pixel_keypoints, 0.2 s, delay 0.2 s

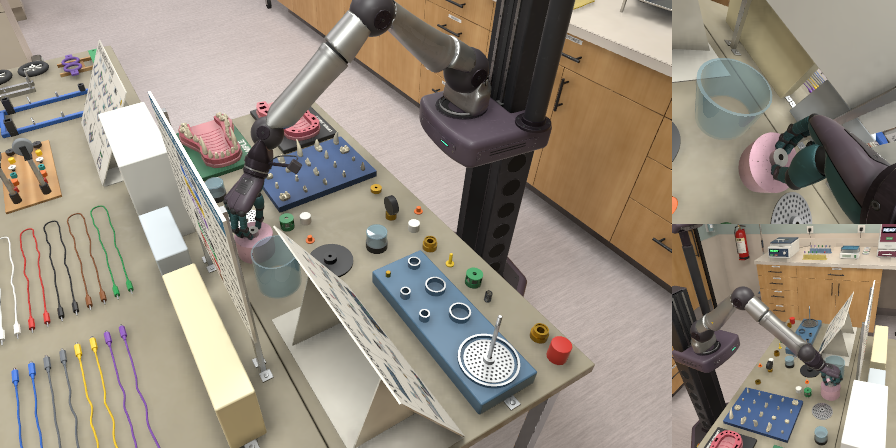R -204 13 1260, 4 74 67, -59 56 -58, 22, tips 15 27 125, 24 64 126, 7 65 125, -10 40 66, -22 39 60. Base. Camera 923, -5 -74 -67

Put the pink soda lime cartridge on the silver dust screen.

R407445496419498492412507500t501514496i499492497m500497498r501500497l501500497 B500500500
